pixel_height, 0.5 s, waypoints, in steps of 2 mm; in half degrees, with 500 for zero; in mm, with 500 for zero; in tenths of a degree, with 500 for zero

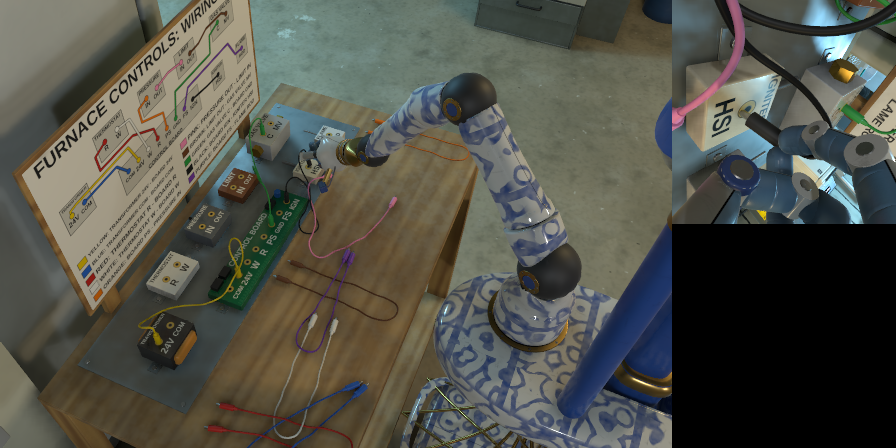R -60 1161 1173, -59 60 53, -45 -80 40, 13, tips 0 28 101, 7 1 142, -8 1 142. Base. Camera 2071, 1 77 63, 100 -1 0

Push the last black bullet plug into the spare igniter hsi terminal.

R308149466499500501501t500500500i486495491m515494490 B500500500
